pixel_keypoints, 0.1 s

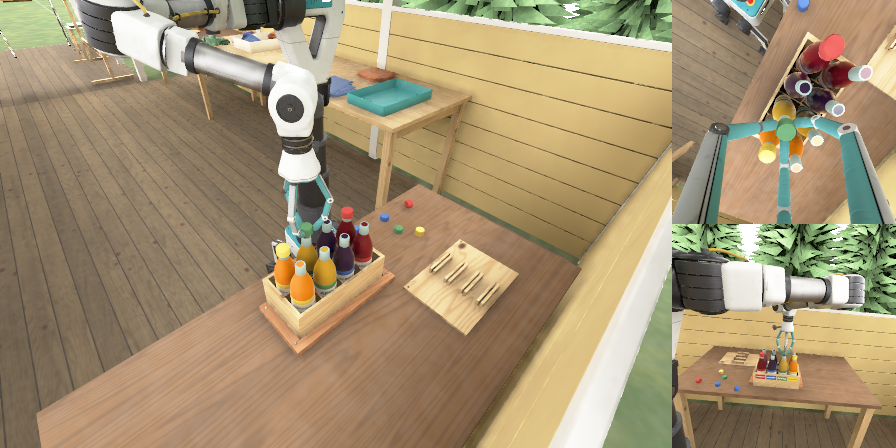R -73 9 730, 0 77 64, 67 48 -57, 25, tips 0 -16 198, 19 11 199, -16 10 199. Base. Camera 721, 2 -76 -66

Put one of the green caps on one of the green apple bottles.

R464440502464500495472510507t500516494i473486489m528488489 B500500500
